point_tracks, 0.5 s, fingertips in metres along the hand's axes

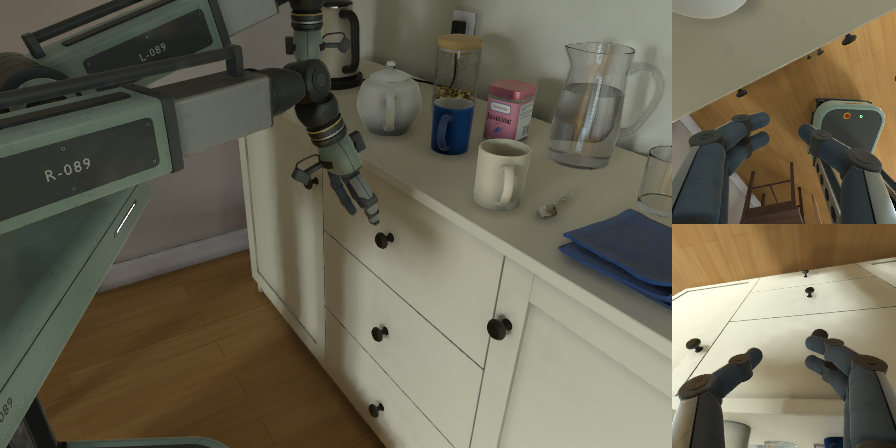R 48 -25 915, 38 76 52, -41 -37 83, 45, tips 0 -32 146, 12 30 147, -12 30 147. L -53 -238 1065, 0 87 49, 4 49 -87, 30, tips 0 24 145, 12 -23 147, -12 -23 147. Camera 1225, 0 -87 -50
0: (336.3, 150.8, 0.852)
1: (371.8, 215.4, 0.888)
2: (354.6, 202.4, 0.942)
3 thumb: (0.000, -0.032, 0.146)
4 index: (0.012, 0.030, 0.147)
5 middle: (-0.012, 0.030, 0.147)
10: (306.7, 42.4, 1.005)
11: (308.5, 108.2, 1.043)
12: (308.5, 100.8, 1.086)
13 thumb: (0.000, 0.024, 0.145)
14 index: (0.012, -0.023, 0.147)
15 middle: (-0.012, -0.023, 0.147)

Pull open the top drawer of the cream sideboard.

0: (321.6, 163.3, 0.922)
1: (362.0, 217.5, 0.960)
2: (343.4, 207.3, 1.014)
4 index: (0.012, 0.031, 0.147)
5 middle: (-0.012, 0.031, 0.147)
10: (306.7, 42.5, 1.005)
11: (308.5, 108.6, 1.041)
12: (308.5, 100.5, 1.088)
13 thumb: (0.000, 0.026, 0.146)
14 index: (0.012, -0.025, 0.147)
15 middle: (-0.012, -0.025, 0.147)
